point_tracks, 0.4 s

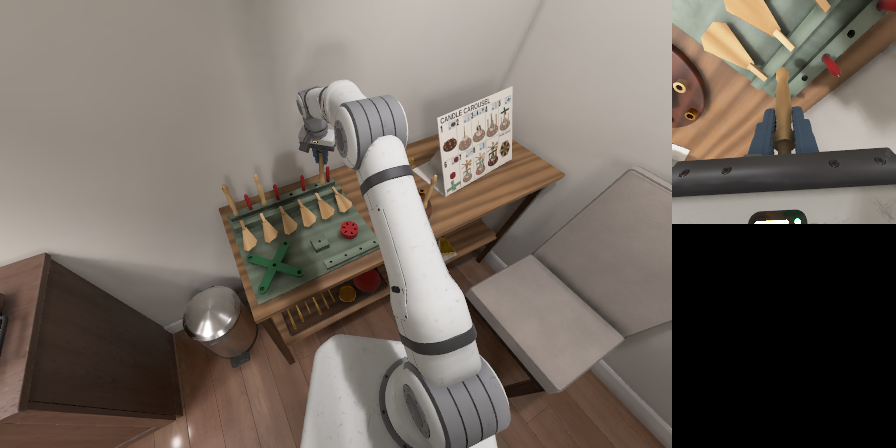R -49 -220 917, 6 46 88, -96 -20 18, 17. Camera 776, 0 -61 -79
0: (316.2, 131.6, 0.811)
1: (325.8, 159.4, 0.914)
2: (315.4, 157.6, 0.920)

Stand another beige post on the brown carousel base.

0: (350.7, 128.9, 0.829)
1: (357.1, 156.1, 0.932)
2: (349.2, 153.8, 0.940)
